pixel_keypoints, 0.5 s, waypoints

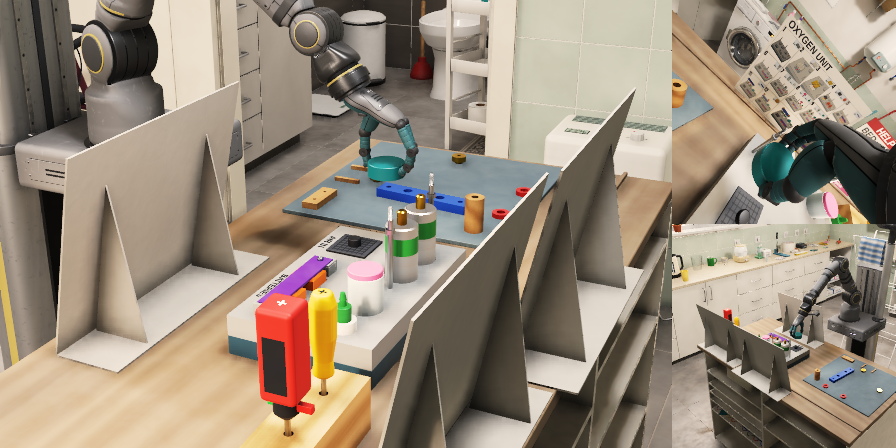R 74 -89 1493, 2 92 40, 86 18 -48, 48, tips 13 8 104, 20 69 106, 5 69 106. Base. Camera 689, -1 -92 -39

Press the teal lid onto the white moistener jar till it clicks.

R522305383510430390538445383t501522497i499489499m500489498 B500500500
